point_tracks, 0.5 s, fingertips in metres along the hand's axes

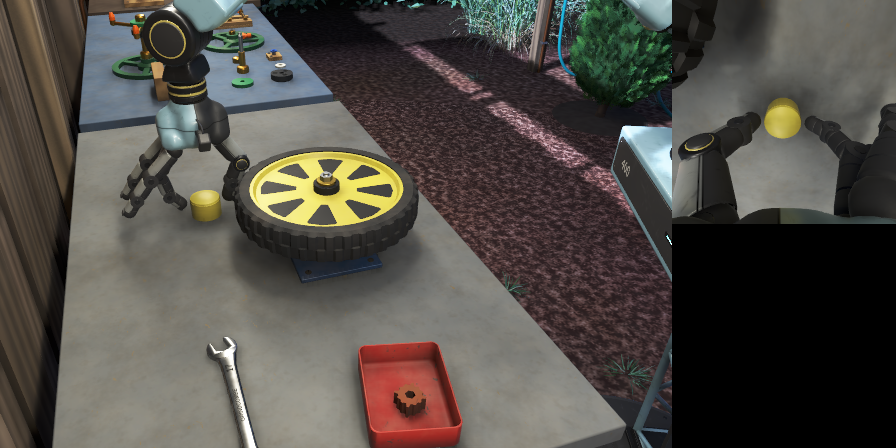R -229 -51 1040, 1 84 55, -94 19 -28, 60, tips 0 -44 175, 30 123 158, 0 39 177, -30 122 158. Camera 563, 0 -84 -54
0: (192.6, 129.1, 0.975)
1: (225.2, 189.2, 1.051)
2: (178.8, 197.4, 1.029)
3 thumb: (0.000, -0.044, 0.175)
4 index: (0.030, 0.123, 0.158)
5 middle: (0.000, 0.039, 0.177)
6 ring: (-0.030, 0.122, 0.158)

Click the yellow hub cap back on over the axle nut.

0: (193.4, 134.5, 0.980)
1: (224.0, 194.1, 1.056)
2: (181.2, 201.7, 1.036)
3 thumb: (0.000, -0.040, 0.173)
4 index: (0.030, 0.116, 0.164)
5 middle: (0.000, 0.034, 0.174)
6 ring: (-0.030, 0.116, 0.164)
